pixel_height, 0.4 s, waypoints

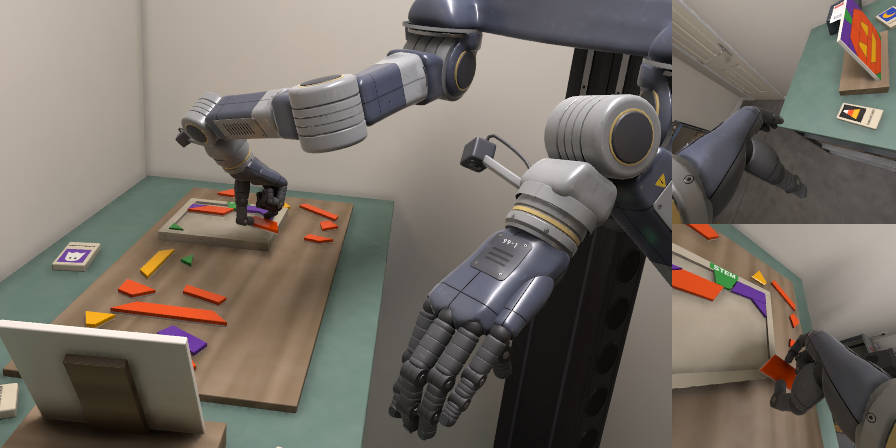R -109 453 1195, 12 99 -10, 63 0 78, 18, tips 17 24 107, 17 68 108, 6 45 63, -10 43 56, -22 42 51. L 123 319 491, 0 100 0, 80 0 60, 96, tips 15 12 123, 21 -106 124, 4 -106 125, -13 -107 122, -28 -104 102. Base. Camera 517, 2 35 94, 100 -7 0

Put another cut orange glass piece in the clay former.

R248207057501452501485t500508497i501491497m500500500r500500500l500500501 L455384198500500500500 B500500500
